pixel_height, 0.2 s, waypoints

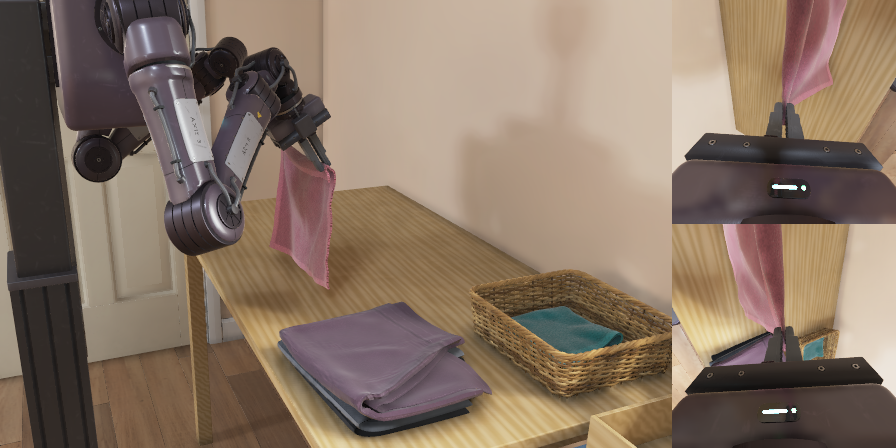R -25 326 1303, 47 86 21, 79 -51 35, 5. L -127 327 1529, 46 86 21, -79 51 -35, 4. Base. Camera 623, 0 33 95, 100 -1 0

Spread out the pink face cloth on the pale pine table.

R322167286499500503499 L278142286499500503496 B500500500
